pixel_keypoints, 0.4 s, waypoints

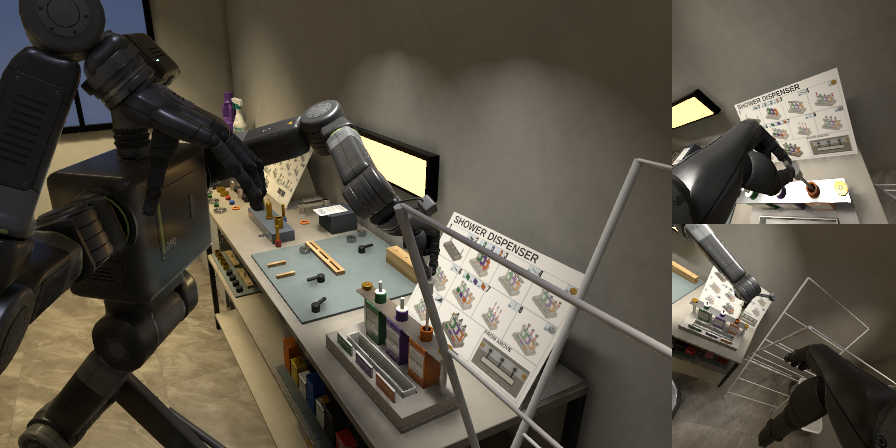R -154 -27 581, 2 93 37, 97 -11 22, 96, tips 15 -12 123, 21 106 124, 4 106 125, -13 107 122, -28 104 102. L 179 89 964, 23 92 31, -66 38 -64, 0, tips 15 -36 124, 16 -54 126, 6 -45 63, -10 -43 56, -22 -42 51. Base. Camera 736, -2 -93 -37

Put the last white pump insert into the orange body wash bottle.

R354306500315472500417457500t500500500 L580524522588611522593603521t502488496i502512495m500500500r500500500l500500500 B500500500
